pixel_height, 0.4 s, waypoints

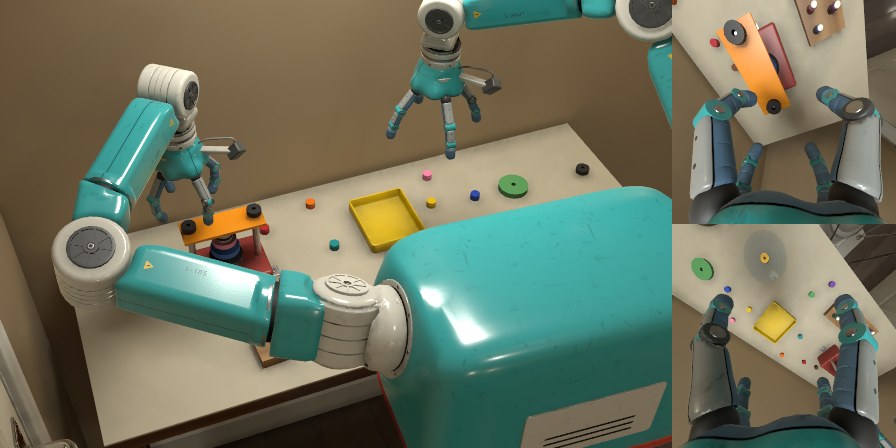R 155 925 1142, 0 100 0, -96 0 -28, 126, tips 0 -73 123, 72 0 123, 0 72 123, -72 0 123. L -237 988 1030, 1 100 0, 67 -1 -74, 85, tips 0 53 124, 46 0 124, 0 -46 124, -46 0 124. Base. Camera 1230, 0 71 70, 100 0 0

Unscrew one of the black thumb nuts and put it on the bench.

R433123305 L185200222500523500470t500487500i482500500m500518500r518500500 B500500500
